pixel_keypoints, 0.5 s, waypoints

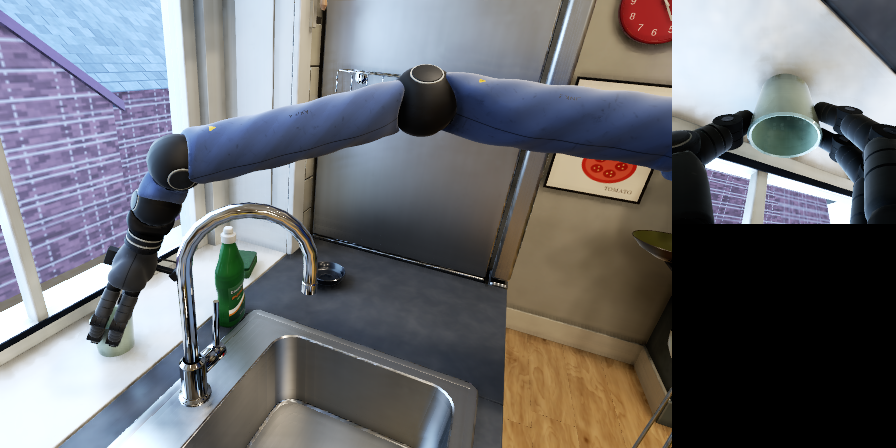R -423 186 751, -45 84 31, 14 41 -90, 60, tips 0 -42 176, 15 39 177, -15 42 178. Camera 570, 8 -91 -41

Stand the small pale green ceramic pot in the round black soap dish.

R296554487284615480272647499t500530491i500477495m500474494
